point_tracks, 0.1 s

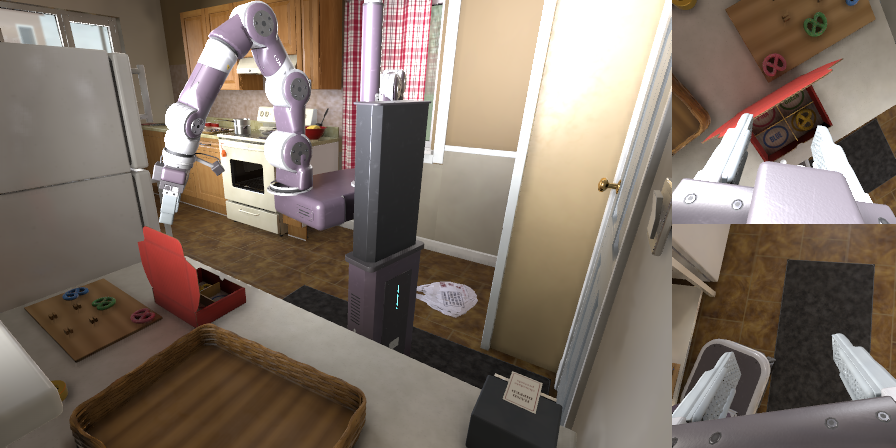R 107 -117 1543, -51 73 46, 31 -34 89, 94. L -400 -28 856, -32 88 34, -23 -42 88, 62. Base. Camera 566, 1 -93 -36
0: (375.2, 174.1, 1.488)
1: (356.2, 199.8, 1.493)
2: (362.8, 192.6, 1.594)
10: (176.9, 164.2, 0.815)
11: (171.5, 204.7, 0.892)
12: (165.4, 218.3, 0.820)
base: (0.000, 0.000, 0.000)

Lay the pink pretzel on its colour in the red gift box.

0: (375.0, 174.1, 1.488)
1: (356.1, 199.8, 1.492)
2: (362.7, 192.6, 1.594)
10: (163.2, 163.6, 0.782)
11: (161.5, 205.1, 0.864)
12: (147.2, 218.7, 0.789)
